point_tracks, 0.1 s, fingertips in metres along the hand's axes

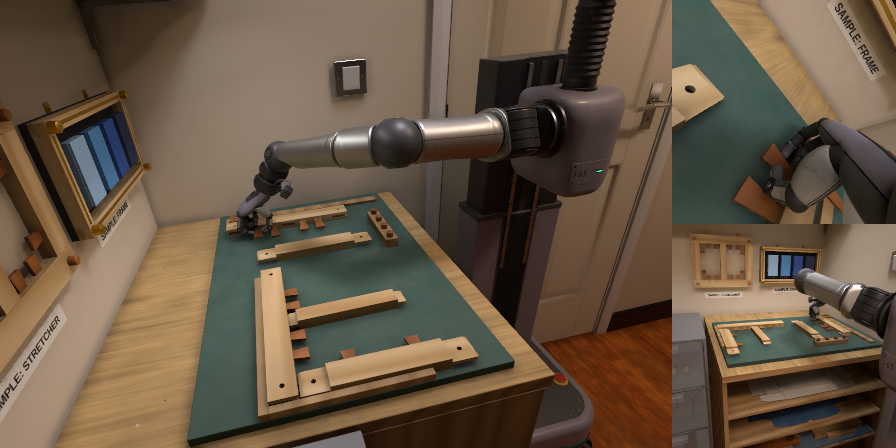R -190 26 905, 16 85 49, -97 23 -8, 6, tips 15 25 90, 15 50 91, 5 37 56, -8 35 50. Base. Camera 449, -8 -88 -46
0: (243.3, 189.4, 0.845)
1: (262.4, 232.4, 0.906)
2: (252.0, 234.8, 0.904)
3 thumb: (0.015, 0.025, 0.090)
4 index: (0.015, 0.050, 0.091)
5 middle: (0.005, 0.037, 0.056)
6 ring: (-0.008, 0.035, 0.050)
base: (0.000, 0.000, 0.000)

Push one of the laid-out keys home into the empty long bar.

0: (242.7, 188.1, 0.851)
1: (261.7, 231.7, 0.907)
2: (252.6, 233.9, 0.906)
3 thumb: (0.015, 0.027, 0.089)
4 index: (0.016, 0.048, 0.091)
